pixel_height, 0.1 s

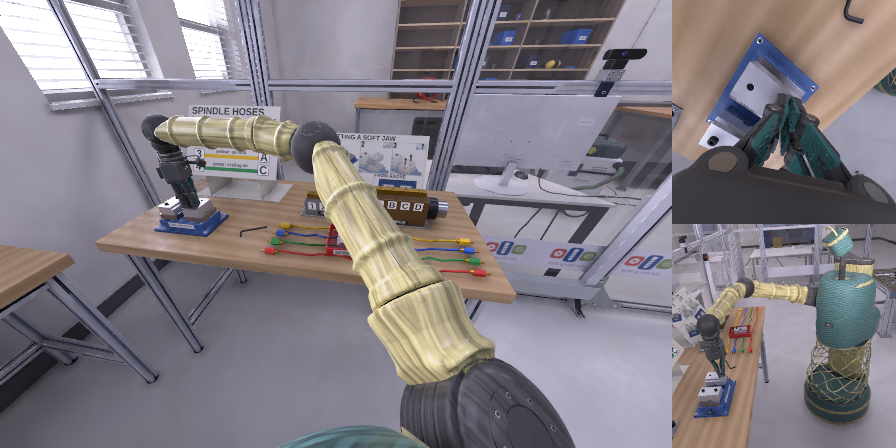R -500 366 679, 0 100 0, 22 0 -97, 4. Base. Head -42 34. Camera 480, 0 56 83, 100 0 0

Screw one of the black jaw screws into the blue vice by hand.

R189201114500550500496 B500500500
